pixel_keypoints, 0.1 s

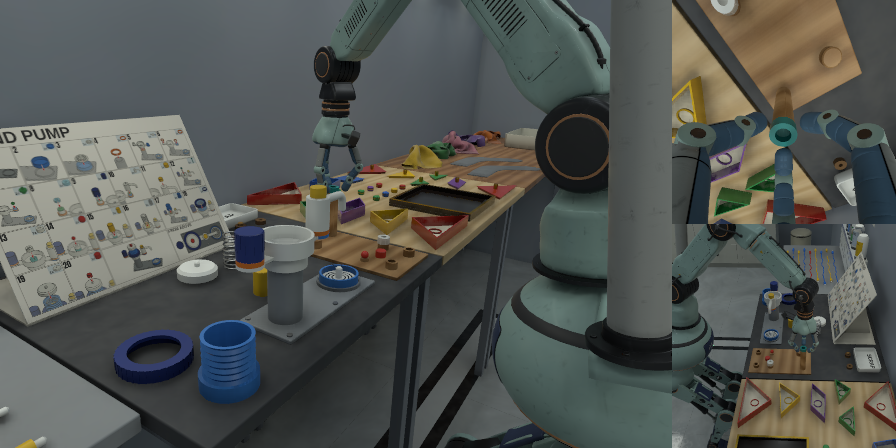R -6 -87 1059, -3 95 31, -100 -6 6, 35, tips 0 -26 146, 22 13 146, -23 13 147. Base. Camera 376, 4 -95 -31

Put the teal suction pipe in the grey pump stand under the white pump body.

R498358500507441500485439500t500502500i498499500m502499500 B500500500
